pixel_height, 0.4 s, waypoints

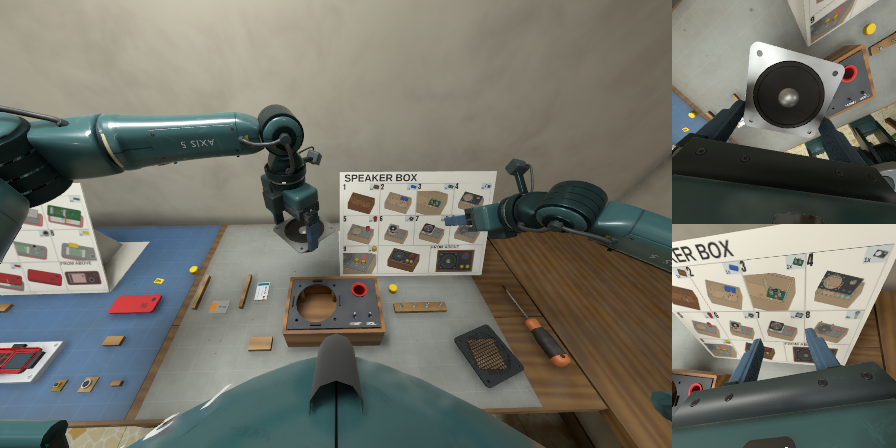R 299 354 396, -20 71 68, 97 2 26, 58. L -87 336 338, -1 100 -3, 72 -1 -69, 104. Base. Head 0 43. Camera 570, 0 68 73, 100 0 0

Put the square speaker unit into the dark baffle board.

R461218217 L297242223500535500490 B500500500
